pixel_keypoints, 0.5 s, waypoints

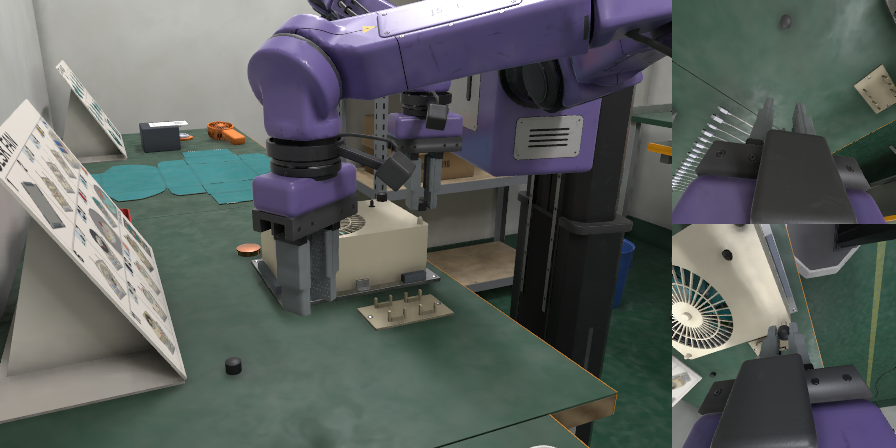R 123 -36 839, 0 95 32, 98 -7 19, 16. L -26 67 563, 1 95 33, 61 -27 75, 29. Base. Camera 1163, -1 -95 -32

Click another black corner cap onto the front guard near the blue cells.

R586356508577478509589477506 L469422500 B500500500
